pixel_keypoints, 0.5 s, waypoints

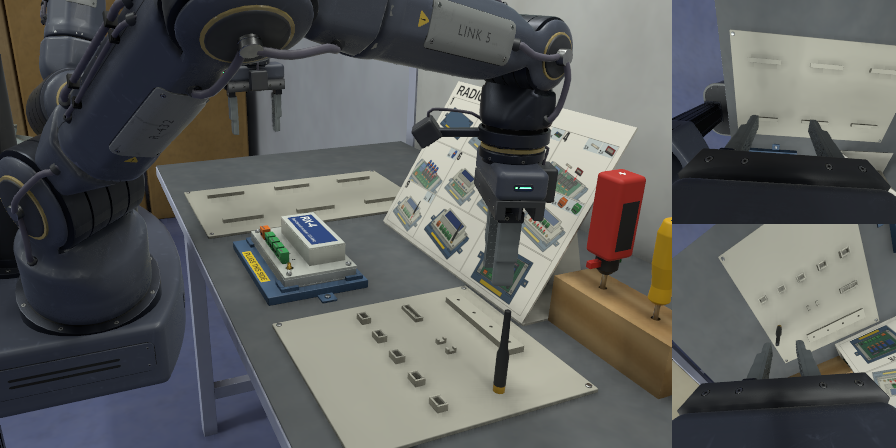R 175 44 677, -1 93 37, 2 -37 93, 34. L -158 -193 1240, 0 93 37, 93 -14 34, 72. Base. Camera 443, 0 -93 -37

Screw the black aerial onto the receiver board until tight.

R685448497681623497666588497 L417261500 B500500500
